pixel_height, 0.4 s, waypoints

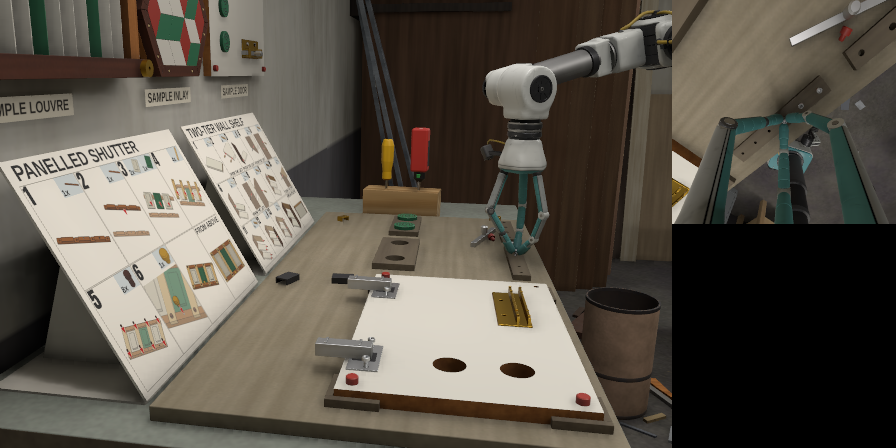R 338 316 1147, 0 100 0, 99 0 13, 5, tips 0 -8 199, 8 5 200, -8 5 200. Base. Camera 360, 0 23 97, 100 -1 0

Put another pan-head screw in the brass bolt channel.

R516227088500504500495t500503499i495497498m505497498 B500500500
